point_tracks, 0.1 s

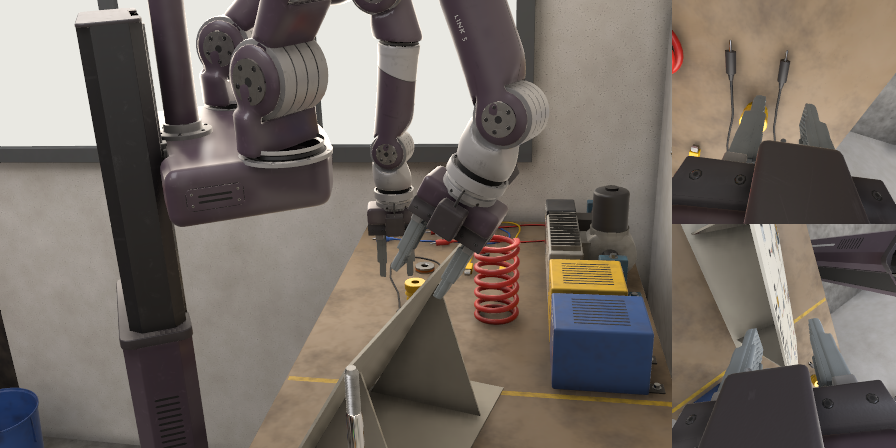R 104 58 926, -36 77 52, -81 -53 24, 50. L 110 79 1406, 6 93 35, -100 3 8, 38. Base. Camera 1450, -7 -94 -35
0: (466.5, 191.5, 0.863)
1: (446.7, 287.1, 0.917)
2: (397.8, 255.3, 0.934)
10: (393.3, 204.5, 1.364)
11: (379.7, 267.0, 1.408)
12: (411.3, 266.1, 1.403)
base: (0.000, 0.000, 0.000)

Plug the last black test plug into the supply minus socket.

0: (466.6, 191.6, 0.863)
1: (446.8, 287.2, 0.917)
2: (398.0, 255.4, 0.934)
10: (394.2, 213.9, 1.367)
11: (380.6, 275.9, 1.411)
12: (412.2, 275.0, 1.407)
